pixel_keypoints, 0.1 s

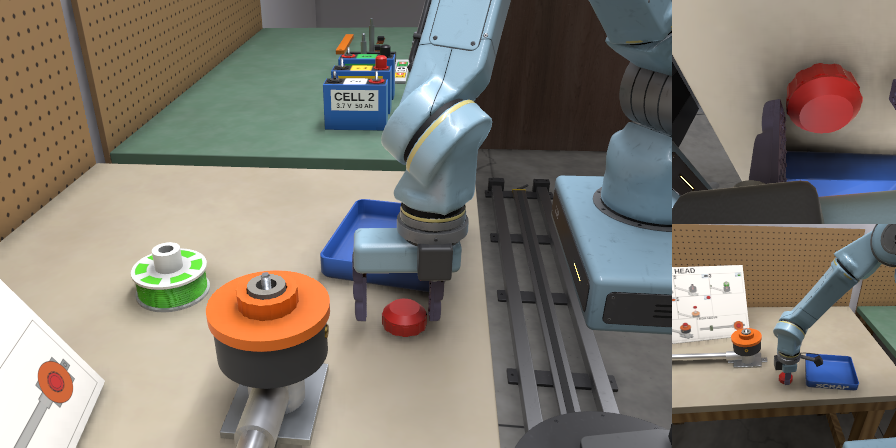R 98 88 687, 3 89 45, -100 1 5, 65. Camera 426, -3 -89 -46

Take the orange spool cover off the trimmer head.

R595430473635590475547590476
